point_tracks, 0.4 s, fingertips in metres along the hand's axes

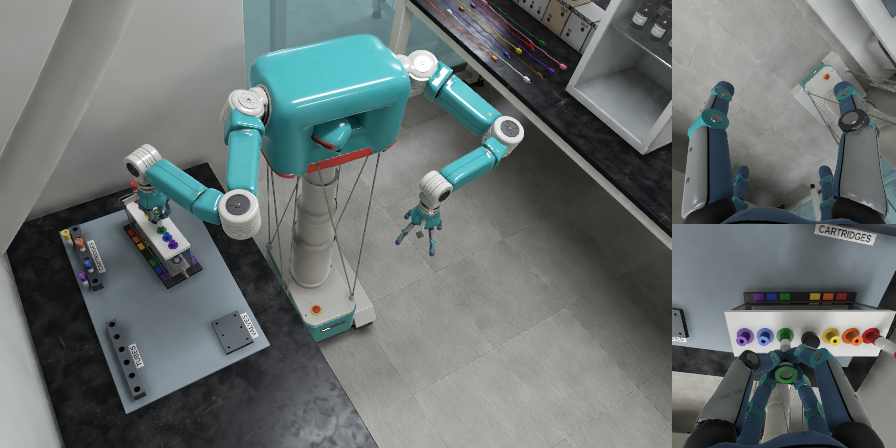R -495 -24 1571, -8 61 79, 10 -78 61, 7, tips 0 -8 123, 11 0 122, 0 12 123, -10 0 122. L 249 31 1696, -9 61 79, -90 29 -33, 126, tips 0 73 123, 73 0 123, 0 -73 123, -73 0 123. Base. Camera 1483, 9 -61 -79
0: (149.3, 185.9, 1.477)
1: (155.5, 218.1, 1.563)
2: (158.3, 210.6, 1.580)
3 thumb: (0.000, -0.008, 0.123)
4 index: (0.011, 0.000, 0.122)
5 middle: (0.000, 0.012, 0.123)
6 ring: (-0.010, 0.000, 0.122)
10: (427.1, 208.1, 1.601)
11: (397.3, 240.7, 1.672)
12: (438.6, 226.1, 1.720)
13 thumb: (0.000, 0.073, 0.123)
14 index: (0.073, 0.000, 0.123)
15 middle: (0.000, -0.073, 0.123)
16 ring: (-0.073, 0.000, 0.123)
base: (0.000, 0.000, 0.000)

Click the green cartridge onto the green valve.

0: (149.7, 188.2, 1.483)
1: (156.2, 219.2, 1.572)
2: (158.3, 213.6, 1.584)
3 thumb: (0.000, 0.014, 0.108)
4 index: (-0.017, 0.000, 0.100)
5 middle: (0.000, -0.019, 0.100)
6 ring: (0.020, 0.000, 0.099)
10: (426.9, 208.1, 1.601)
11: (397.1, 240.7, 1.671)
12: (438.4, 226.0, 1.720)
